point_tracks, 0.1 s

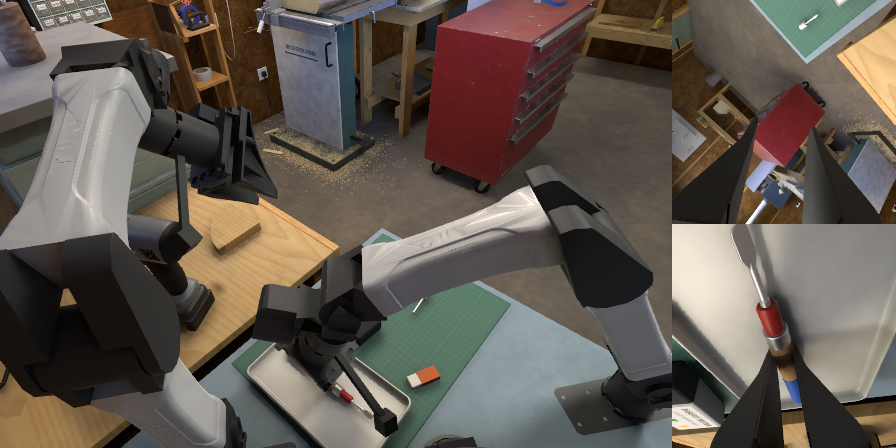R -13 246 622, -22 52 82, -65 55 -53, 14. L -107 -40 561, 66 19 72, -75 17 64, 40. Camera 600, -6 -74 -67
0: (345.7, 361.1, 0.523)
1: (334.2, 371.0, 0.631)
2: (319.8, 387.5, 0.613)
10: (180.5, 171.1, 0.474)
11: (247.5, 199.5, 0.581)
12: (273.8, 190.5, 0.542)

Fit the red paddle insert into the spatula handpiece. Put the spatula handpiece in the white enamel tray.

0: (346.0, 361.3, 0.525)
1: (339.4, 365.6, 0.638)
2: (315.9, 392.7, 0.609)
10: (180.6, 171.2, 0.474)
11: (247.5, 199.5, 0.581)
12: (273.8, 190.6, 0.542)
